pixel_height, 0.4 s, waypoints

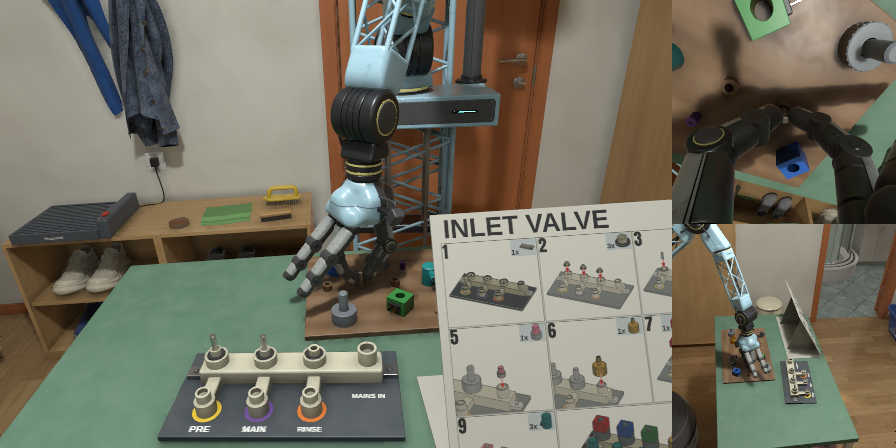R 22 414 695, -6 100 -3, -89 -7 -46, 5, tips 0 -14 176, 30 124 158, 0 14 178, -30 124 158. Base. Camera 458, -2 42 91, 100 6 0

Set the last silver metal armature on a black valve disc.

R355254091500500500496t500503499i500490508m500496498r500489508 B500500500
